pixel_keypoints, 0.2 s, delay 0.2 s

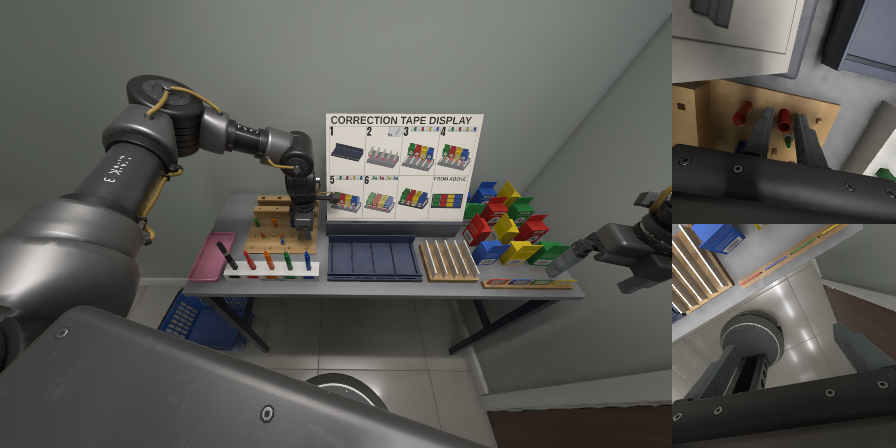R 478 102 422, 0 65 76, 96 21 -18, 110. L -88 27 724, 0 65 76, -1 76 -65, 25. Camera 597, 0 -65 -76

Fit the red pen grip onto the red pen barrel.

R820523499 L468472502471520503473504502
